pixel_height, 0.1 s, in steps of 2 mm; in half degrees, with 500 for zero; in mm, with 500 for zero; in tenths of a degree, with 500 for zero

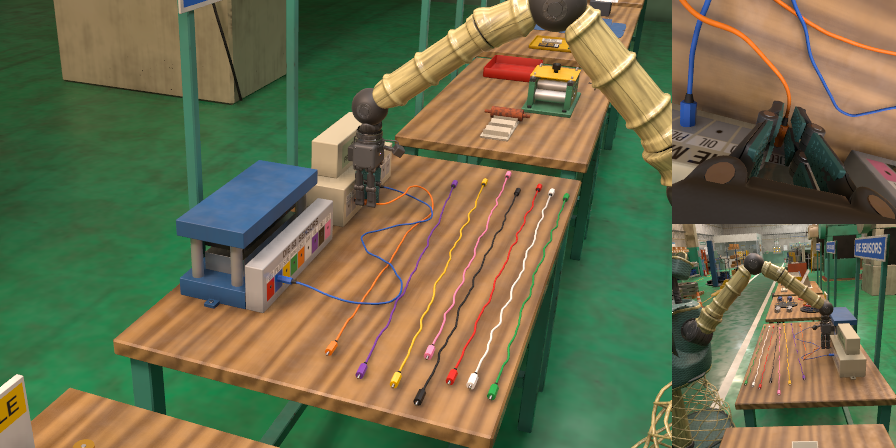R 95 807 1891, 1 100 -1, -37 0 -93, 14. Base. Camera 1715, 1 42 91, 100 -2 0

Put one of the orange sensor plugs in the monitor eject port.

R363196454501500502486 B500500500
